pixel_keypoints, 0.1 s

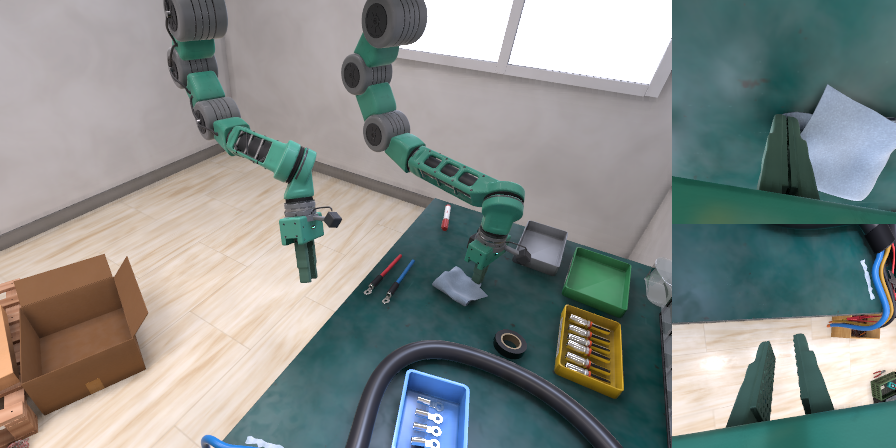R -55 120 799, 11 99 10, -34 13 -93, 22. L 359 151 982, -4 82 57, -76 35 -55, 0. Base. Camera 1439, 3 -82 -57

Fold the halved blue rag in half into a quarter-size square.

R466499500 L650532502635591500641584504 B500500500
